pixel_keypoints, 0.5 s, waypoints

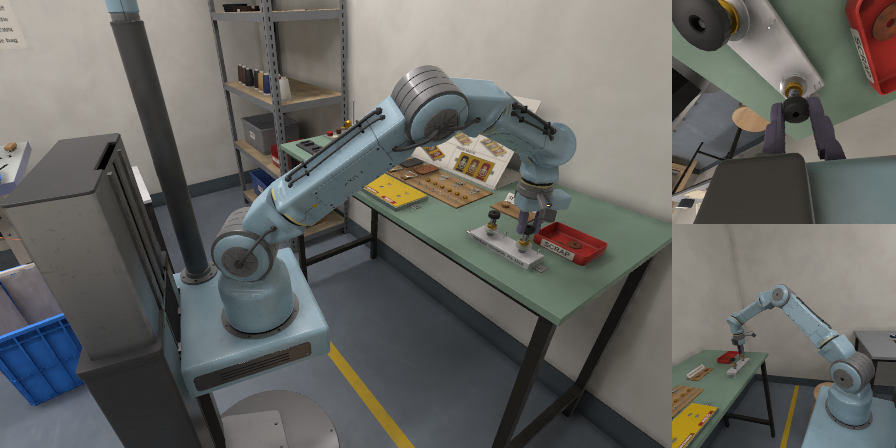R 430 10 828, 3 86 51, 100 -6 5, 24. Base. Camera 1386, -3 -86 -52

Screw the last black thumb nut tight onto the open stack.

R699429514679496531692506495 B500500500
